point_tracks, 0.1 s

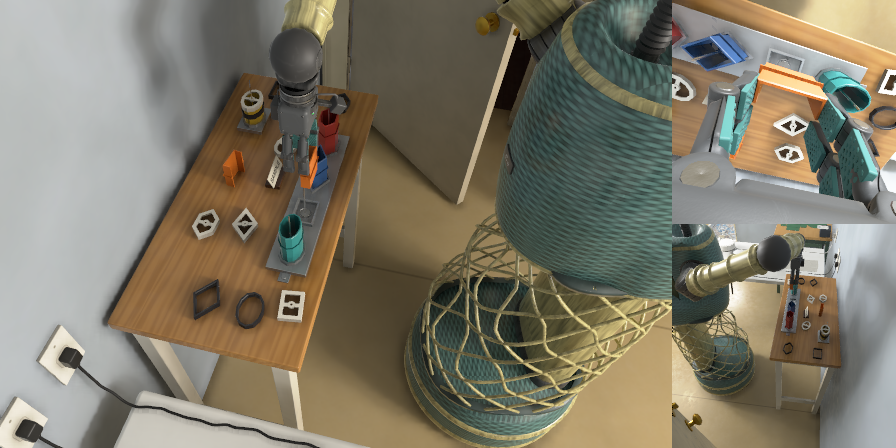R -70 -139 1056, -2 60 80, -23 78 -58, 55. Base. Camera 1811, 1 -60 -80
0: (297.6, 106.8, 0.960)
1: (304.8, 140.3, 1.078)
2: (294.8, 166.7, 1.035)
base: (0.000, 0.000, 0.000)

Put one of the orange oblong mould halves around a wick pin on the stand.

0: (298.4, 123.6, 0.993)
1: (304.8, 155.4, 1.110)
2: (296.2, 179.4, 1.070)
